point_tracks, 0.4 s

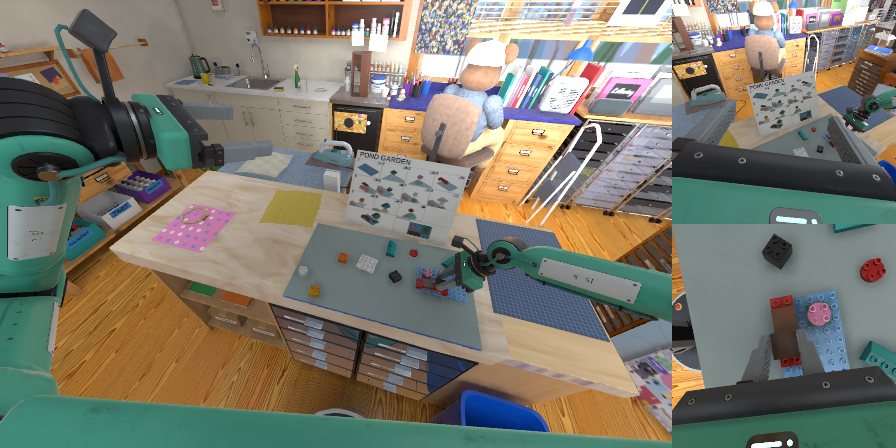R 327 179 709, -45 52 73, 32 -66 68, 31. L -145 -148 356, 69 -30 66, 66 63 -40, 110. Base. Camera 696, 0 -71 -70
0: (474.6, 265.6, 0.622)
1: (440.0, 287.4, 0.692)
2: (440.2, 273.9, 0.726)
10: (147.3, 130.4, 0.276)
11: (264.6, 149.3, 0.329)
12: (222.8, 110.4, 0.382)
base: (0.000, 0.000, 0.000)

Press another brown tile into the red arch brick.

0: (474.0, 265.7, 0.628)
1: (440.0, 286.3, 0.701)
2: (440.0, 275.3, 0.728)
10: (146.6, 130.5, 0.276)
11: (264.2, 149.4, 0.329)
12: (222.4, 110.3, 0.381)
